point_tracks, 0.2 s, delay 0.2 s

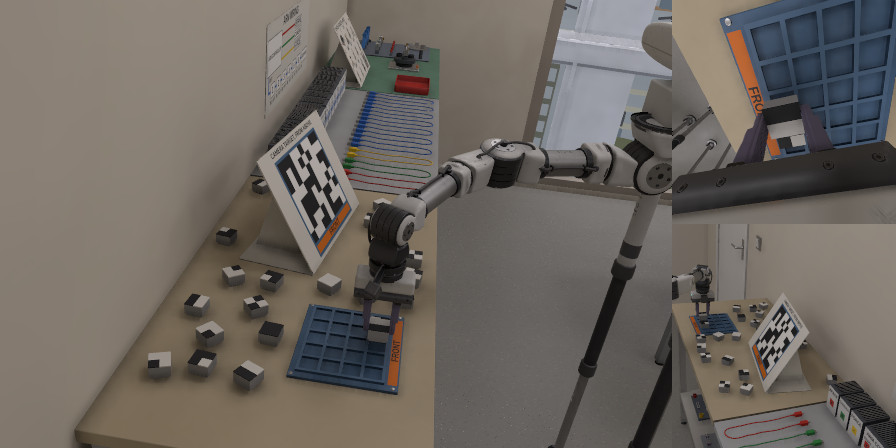R 85 199 1247, -7 88 47, -99 -13 9, 40. Base. Camera 818, 7 -88 -47
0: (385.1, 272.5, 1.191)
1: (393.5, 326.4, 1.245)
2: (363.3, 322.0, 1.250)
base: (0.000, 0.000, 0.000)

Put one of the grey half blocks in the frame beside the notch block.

0: (383.6, 283.7, 1.205)
1: (389.5, 336.1, 1.259)
2: (364.6, 332.4, 1.263)
